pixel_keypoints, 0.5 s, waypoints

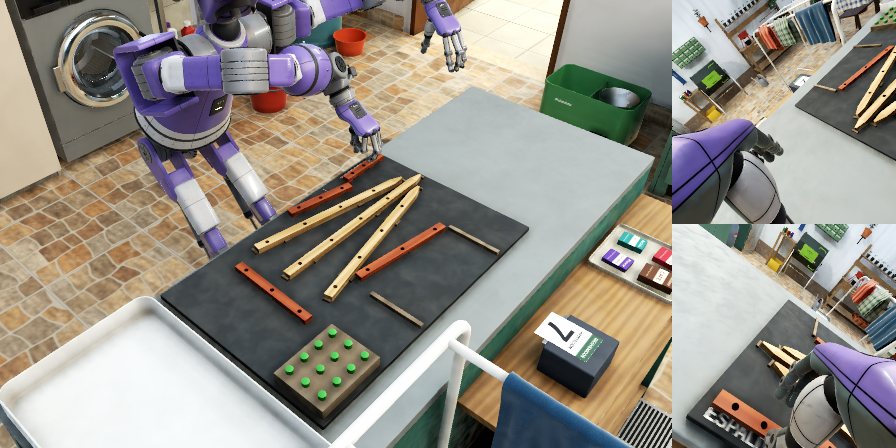R 71 -181 1647, 0 76 65, 74 44 -51, 33, tips 15 23 125, 24 71 125, 6 70 125, -10 41 66. L 262 -425 1683, 0 76 65, -54 -55 64, 96, tips 15 12 123, 21 -106 124, 4 -106 125, -13 -107 122. Base. Camera 1007, 0 -76 -65

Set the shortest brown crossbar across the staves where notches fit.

R528349517518402517536416515t500500500i500500500m500501500r500500500 L605184500 B500500500
